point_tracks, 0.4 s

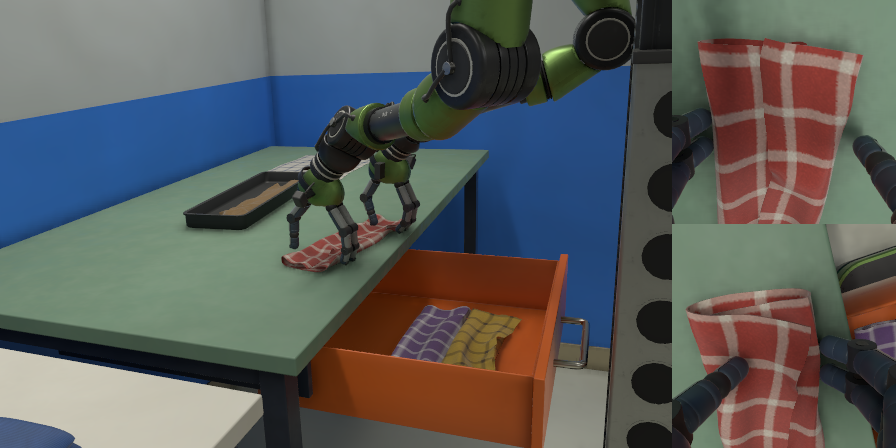R 109 -5 1361, 1 95 32, 81 18 -56, 52, tips 0 -35 146, 12 34 147, -12 34 147. L -29 44 1212, -1 95 32, -84 -19 52, 104, tips 0 61 146, 12 -60 146, -12 -60 147. Base. Camera 1204, -5 -96 -28
0: (388.4, 164.4, 1.323)
1: (372.7, 217.5, 1.381)
2: (402.2, 223.7, 1.341)
3: (0.000, -0.035, 0.146)
4: (0.012, 0.034, 0.147)
5: (-0.012, 0.034, 0.147)
10: (319.7, 184.6, 1.173)
11: (292.9, 240.3, 1.244)
12: (347.8, 253.9, 1.180)
13: (0.000, 0.061, 0.146)
14: (0.012, -0.060, 0.146)
15: (-0.012, -0.060, 0.147)
base: (0.000, 0.000, 0.000)

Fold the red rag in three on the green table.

0: (388.4, 165.0, 1.324)
1: (372.7, 218.0, 1.382)
2: (402.2, 224.2, 1.342)
10: (321.1, 185.1, 1.171)
11: (299.0, 242.0, 1.236)
12: (343.9, 253.2, 1.184)
13: (0.000, 0.049, 0.146)
14: (0.012, -0.047, 0.146)
15: (-0.012, -0.049, 0.147)
